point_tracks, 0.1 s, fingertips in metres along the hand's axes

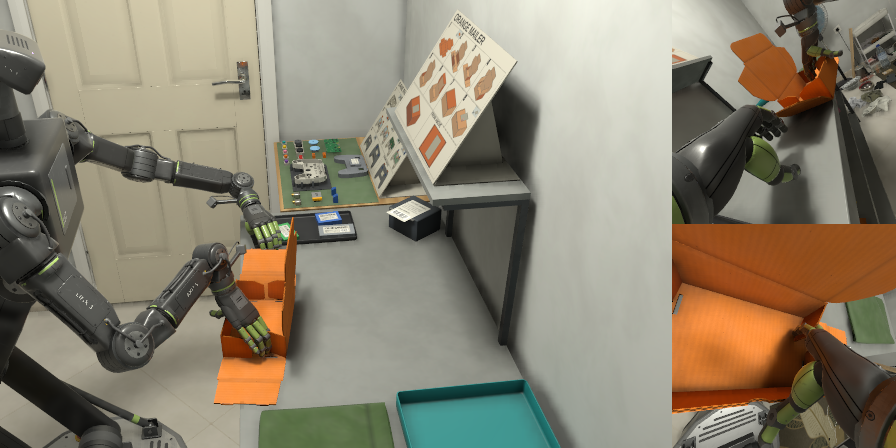R -235 268 1627, -23 77 60, 85 46 -27, 96, tips 15 -36 106, 20 128 109, 5 132 109, -13 129 106, -30 124 85. L -207 79 1894, 24 97 10, -38 0 93, 56, tips 15 -12 124, 21 -82 125, 4 -82 125, -12 -83 122, -27 -85 109. Base. Camera 1850, -1 -86 -52
0: (245.7, 298.4, 1.555)
1: (219.3, 321.1, 1.642)
2: (257.9, 345.1, 1.611)
3 thumb: (0.015, -0.036, 0.106)
4 index: (0.020, 0.128, 0.109)
5 middle: (0.005, 0.132, 0.109)
6 ring: (-0.013, 0.129, 0.106)
7 little: (-0.030, 0.124, 0.085)
10: (251.1, 209.9, 1.882)
11: (258.2, 250.4, 1.929)
12: (265.6, 251.5, 1.859)
13 thumb: (0.015, -0.012, 0.124)
14 index: (0.021, -0.082, 0.125)
15 middle: (0.004, -0.082, 0.125)
16 ring: (-0.012, -0.083, 0.122)
17 little: (-0.027, -0.085, 0.109)
base: (0.000, 0.000, 0.000)

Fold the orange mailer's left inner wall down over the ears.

0: (247.0, 303.1, 1.559)
1: (218.8, 324.3, 1.645)
2: (256.9, 349.5, 1.616)
3 thumb: (0.016, -0.034, 0.107)
4 index: (0.016, 0.125, 0.110)
5 middle: (0.009, 0.134, 0.109)
6 ring: (-0.012, 0.129, 0.106)
7 little: (-0.030, 0.124, 0.084)
10: (251.1, 213.1, 1.871)
11: (257.6, 254.5, 1.913)
12: (264.2, 254.9, 1.840)
13 thumb: (0.015, -0.010, 0.124)
14 index: (0.021, -0.083, 0.125)
15 middle: (0.004, -0.083, 0.125)
16 ring: (-0.012, -0.084, 0.122)
17 little: (-0.027, -0.086, 0.109)
